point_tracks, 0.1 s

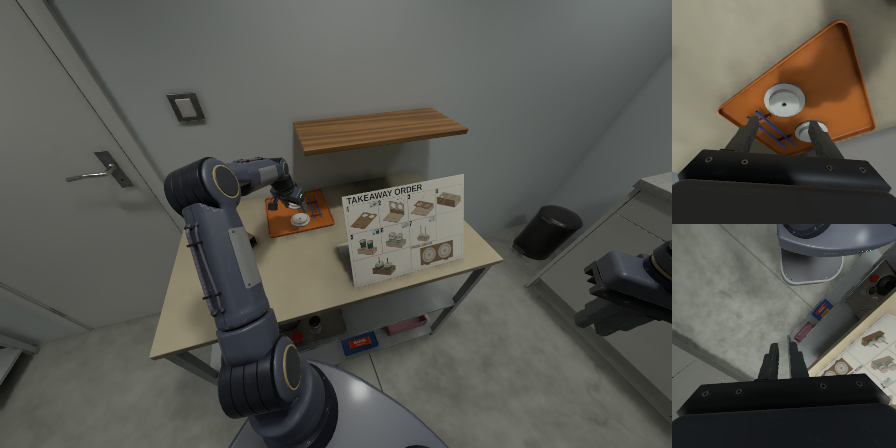R 393 150 341, 0 71 70, -87 -35 35, 14. L -158 -66 880, 14 45 88, -92 -28 29, 72. Base. Camera 665, 0 -71 -70
0: (678.4, 279.4, 0.257)
1: (608.0, 327.3, 0.335)
2: (579.2, 315.9, 0.347)
10: (284.6, 188.4, 0.774)
11: (284.9, 203.3, 0.893)
12: (305.1, 209.4, 0.867)
base: (0.000, 0.000, 0.000)

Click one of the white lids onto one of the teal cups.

10: (285.5, 190.5, 0.784)
11: (285.7, 204.9, 0.903)
12: (305.7, 211.0, 0.877)
